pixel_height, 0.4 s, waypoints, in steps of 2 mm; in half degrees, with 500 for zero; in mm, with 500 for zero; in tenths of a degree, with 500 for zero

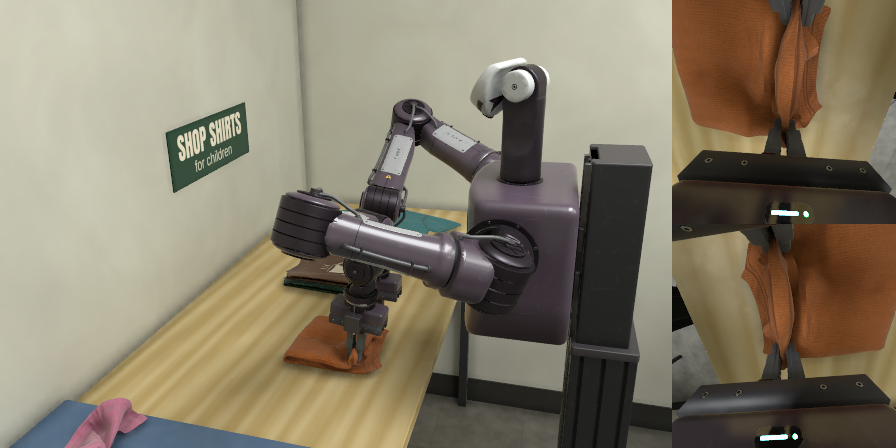R 60 714 1282, -2 100 0, -93 -2 36, 8. L 11 720 1164, -12 99 5, 92 13 -37, 6. Base. Camera 1539, -1 35 94, 100 4 0

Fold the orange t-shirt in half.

R373318419501500501498 L352347418498500496499 B500500500
